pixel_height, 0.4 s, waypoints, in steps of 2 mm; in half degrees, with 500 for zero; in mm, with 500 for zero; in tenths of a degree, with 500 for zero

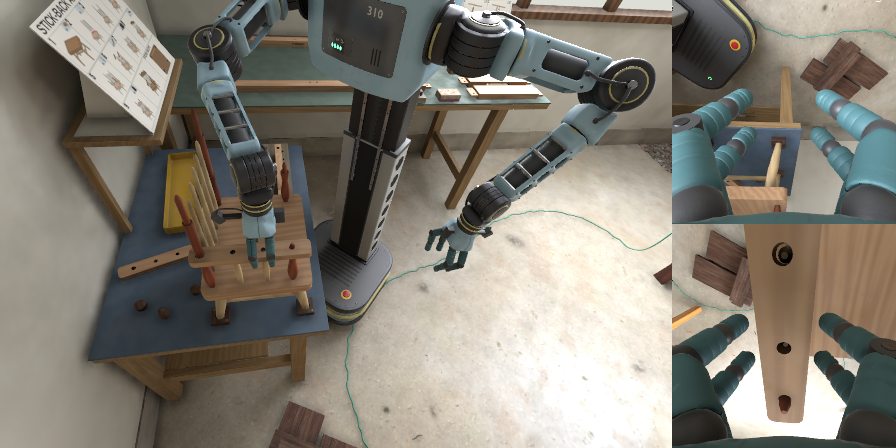R -111 639 434, 2 100 -9, -16 9 98, 55, tips 19 -36 131, 19 36 131, -19 35 131, -19 -35 131. L 344 731 503, -20 98 -4, 18 0 -98, 50, tips 19 33 131, 19 -33 131, -19 -33 131, -19 33 131. Base. Camera 1595, 7 77 63, 100 -9 0

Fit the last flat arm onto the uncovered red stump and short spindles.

R262247482500500500505t500497501i500503500m500503500r500496500 L438256432500500500499t500500500i500500500m500500500r500500500 B500500500
